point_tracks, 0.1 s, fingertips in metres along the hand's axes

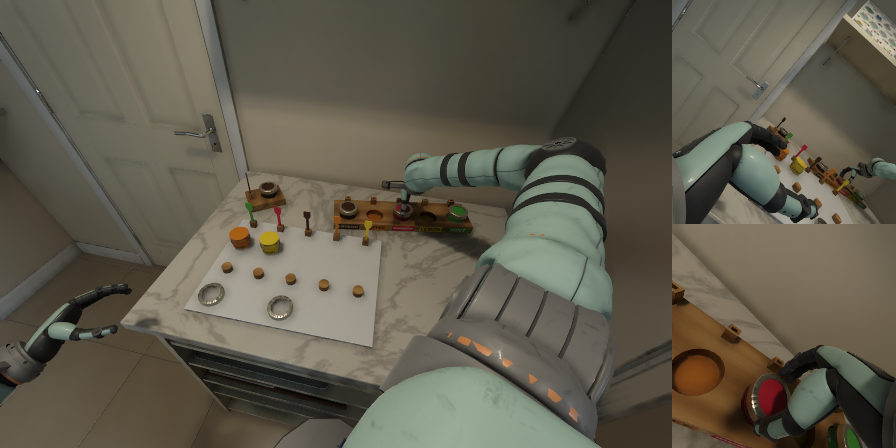R 210 -57 837, -4 74 67, 26 -64 72, 57, tips 13 4 104, 18 73 105, 3 74 105. L -383 147 470, 95 -16 27, 31 65 -69, 68, tips 13 1 104, 18 -80 106, 3 -80 105. Base. Head -48 41. Camera 588, 3 -73 -68
0: (411.6, 170.9, 0.757)
1: (401.7, 212.1, 0.809)
2: (403.8, 197.4, 0.865)
3 thumb: (0.013, 0.004, 0.104)
4 index: (0.018, 0.073, 0.105)
5 middle: (0.003, 0.074, 0.105)
10: (28.5, 325.5, 0.437)
11: (108.1, 330.8, 0.439)
12: (121.3, 286.7, 0.500)
13 thumb: (0.013, 0.001, 0.104)
14 index: (0.018, -0.080, 0.106)
15 middle: (0.003, -0.080, 0.105)
base: (0.000, 0.000, 0.000)
head: (-0.835, 0.714)

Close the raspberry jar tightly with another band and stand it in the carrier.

0: (408.0, 160.3, 0.734)
1: (398.7, 205.1, 0.781)
2: (399.9, 187.6, 0.848)
3 thumb: (0.013, -0.004, 0.104)
4 index: (0.018, 0.081, 0.105)
5 middle: (0.003, 0.082, 0.105)
10: (28.2, 325.7, 0.437)
11: (107.9, 331.1, 0.439)
12: (121.0, 286.9, 0.500)
14 index: (0.018, -0.079, 0.106)
15 middle: (0.003, -0.080, 0.106)
